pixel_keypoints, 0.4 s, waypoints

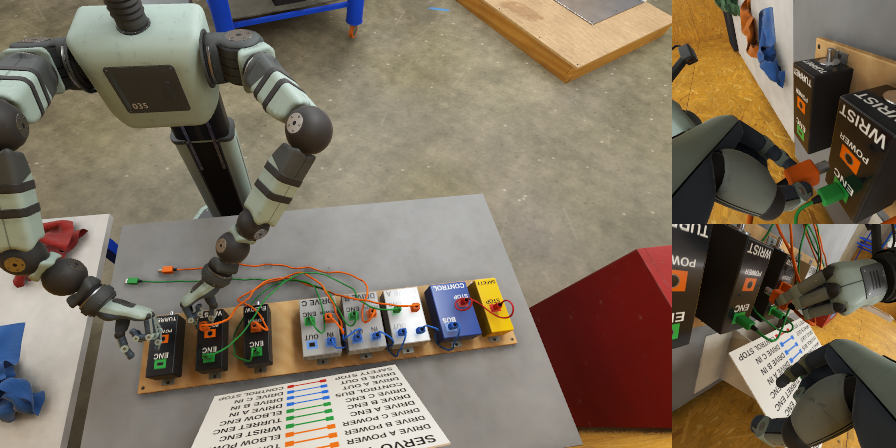R -387 253 711, 20 98 2, 92 -20 34, 20, tips 12 16 104, 12 62 105, 5 36 62, -8 34 55. L -303 227 804, 8 96 28, 99 -12 12, 7, tips 13 -25 104, 13 -50 106, 6 -38 53, -9 -36 47. Base. Camera 1778, 4 -49 -87

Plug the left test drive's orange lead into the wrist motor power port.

R295599500299689501317682498t500500500i499500500m500500500r500500500 L361579520373650510364652512t500490497i501510497m500501501r500500500 B500500501
